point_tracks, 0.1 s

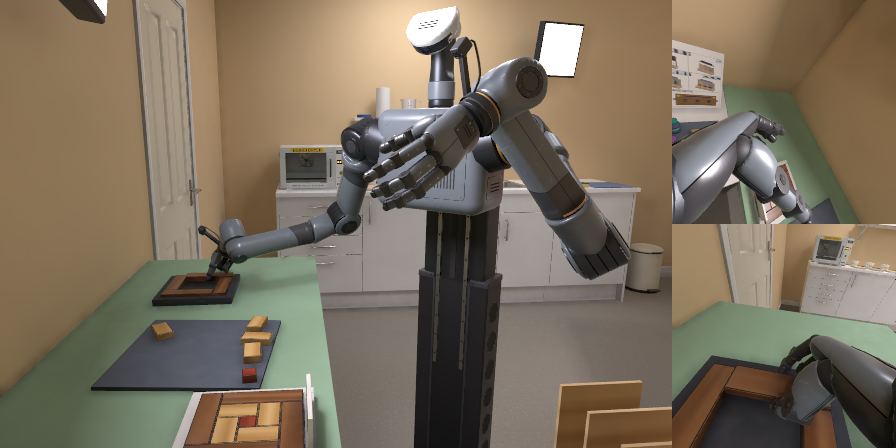R -413 168 1604, -48 86 18, 10 -16 98, 19, tips 16 22 123, 26 72 125, 6 45 63, -14 43 57. L 66 -85 681, -83 36 42, 19 -53 83, 96, tips 17 13 122, 29 -106 123, 6 -107 125, -18 -107 121. Base. Camera 524, 0 -98 -20
0: (226.8, 242.9, 1.582)
1: (208.7, 275.0, 1.585)
2: (212.8, 271.9, 1.623)
3: (0.016, 0.022, 0.123)
4: (0.026, 0.072, 0.125)
5: (0.006, 0.045, 0.063)
6: (-0.014, 0.043, 0.057)
10: (462.0, 124.9, 0.631)
11: (386.3, 146.5, 0.730)
12: (376.9, 181.3, 0.633)
13: (0.017, 0.013, 0.122)
14: (0.029, -0.106, 0.123)
15: (0.006, -0.107, 0.125)
16: (-0.018, -0.107, 0.121)
base: (0.000, 0.000, 0.000)

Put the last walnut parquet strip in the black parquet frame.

0: (227.3, 242.7, 1.584)
1: (210.0, 274.1, 1.594)
2: (212.5, 272.2, 1.618)
3: (0.020, 0.036, 0.120)
4: (0.025, 0.058, 0.121)
6: (-0.013, 0.043, 0.056)
10: (462.1, 124.9, 0.631)
11: (386.4, 146.5, 0.729)
12: (377.0, 181.3, 0.633)
